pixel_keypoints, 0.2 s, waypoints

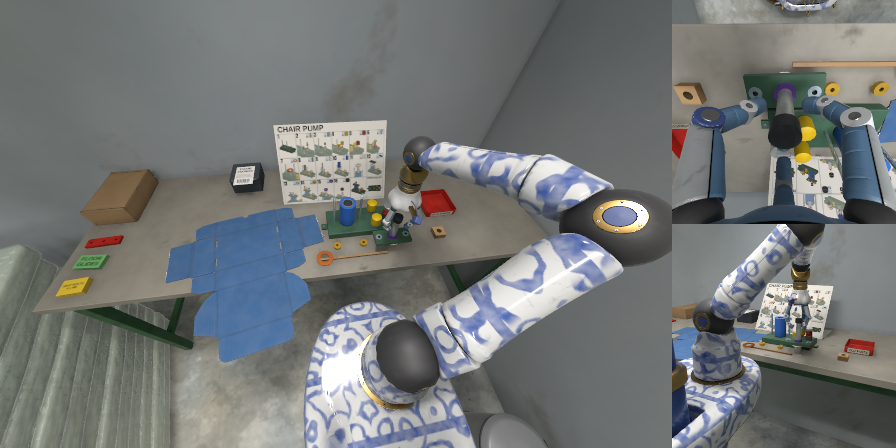R 193 -6 711, 0 62 78, -92 -30 24, 45, tips 0 -30 147, 27 16 147, -27 15 147. Base. Head -10 51. Camera 678, 0 -62 -78

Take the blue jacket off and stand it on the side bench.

R571444465575494466548482473t500488500i510506500m490506500 B500500500 E499499
